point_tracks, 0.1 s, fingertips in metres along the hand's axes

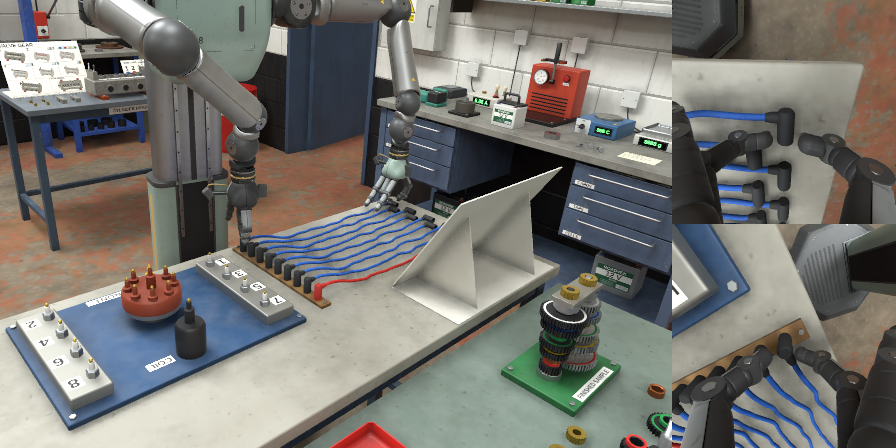R -232 27 1410, -6 91 41, -32 -41 85, 22, tips 0 -21 145, 23 99 133, 0 18 146, -23 99 133. L 184 -70 1772, -5 91 40, 77 -22 60, 22, tips 0 22 129, 23 -98 133, 0 -18 130, -23 -98 133. Base. Camera 672, 6 -91 -41
0: (242.1, 189.2, 1.361)
1: (244.1, 237.3, 1.392)
2: (241.1, 230.3, 1.428)
3 thumb: (0.000, -0.021, 0.145)
4 index: (0.023, 0.099, 0.133)
5 middle: (0.000, 0.018, 0.146)
6 ring: (-0.023, 0.099, 0.133)
10: (396.8, 164.6, 1.724)
11: (397.9, 199.6, 1.784)
12: (388.4, 202.3, 1.759)
13 thumb: (0.000, 0.022, 0.129)
14 index: (0.023, -0.098, 0.133)
15 middle: (0.000, -0.018, 0.130)
16 ring: (-0.023, -0.098, 0.133)
base: (0.000, 0.000, 0.000)

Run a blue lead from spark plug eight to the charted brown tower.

0: (241.9, 192.8, 1.365)
1: (243.7, 240.0, 1.400)
2: (241.2, 234.1, 1.430)
3 thumb: (0.000, -0.017, 0.145)
4 index: (0.023, 0.102, 0.129)
5 middle: (0.000, 0.014, 0.146)
6 ring: (-0.023, 0.102, 0.129)
10: (396.5, 167.1, 1.727)
11: (396.8, 202.2, 1.785)
12: (389.0, 204.4, 1.764)
13 thumb: (0.000, 0.020, 0.128)
14 index: (0.023, -0.102, 0.129)
15 middle: (0.000, -0.013, 0.130)
16 ring: (-0.023, -0.102, 0.129)
